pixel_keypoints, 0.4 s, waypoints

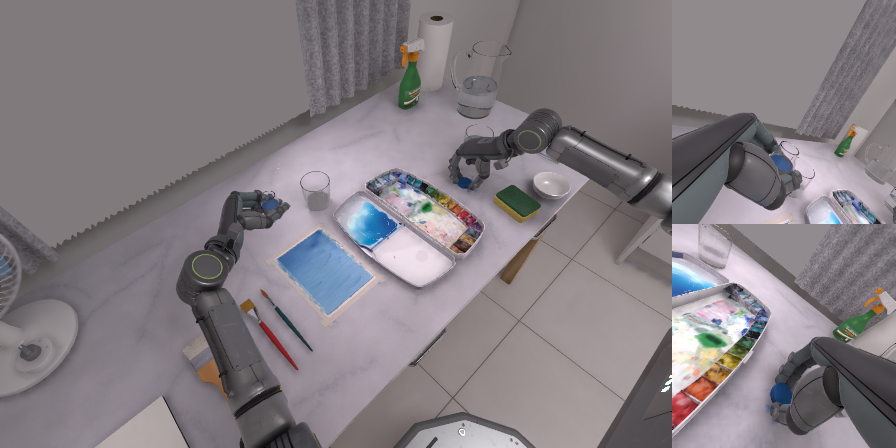R 360 -118 981, 6 63 78, -65 -56 51, 28, tips 18 34 148, 29 78 149, 7 81 148, -12 51 67, -26 49 60. L -128 -42 780, 72 -19 67, 56 72 -41, 1, tips 29 -40 145, 20 -62 145, 7 -55 72, -12 -51 66, -26 -50 60. Camera 728, -6 -63 -78

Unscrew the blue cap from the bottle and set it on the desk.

R638387504632442508623433500t503521494i498490497m500491497r500500500l501499501 L392484503443473504439466501t494471488i504521490m500501503r500500500l500500500
